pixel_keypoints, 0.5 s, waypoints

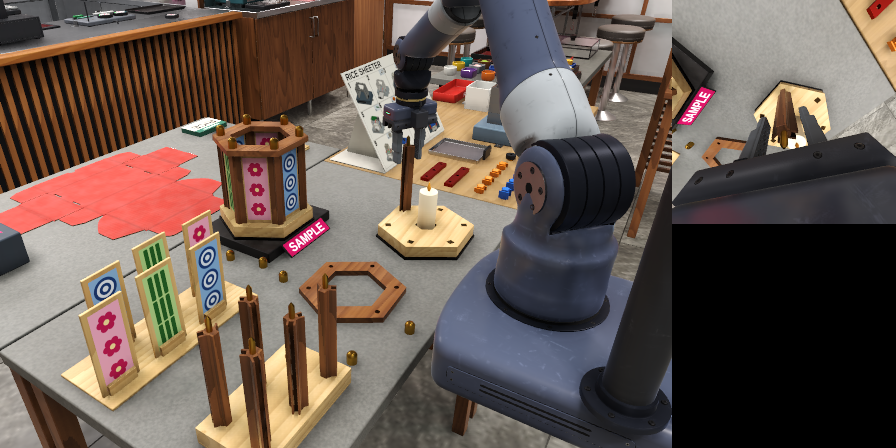R 161 -154 1199, 1 87 50, 88 -24 41, 44. Base. Camera 628, -1 -87 -49

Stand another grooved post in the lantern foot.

R574284478 B500500500
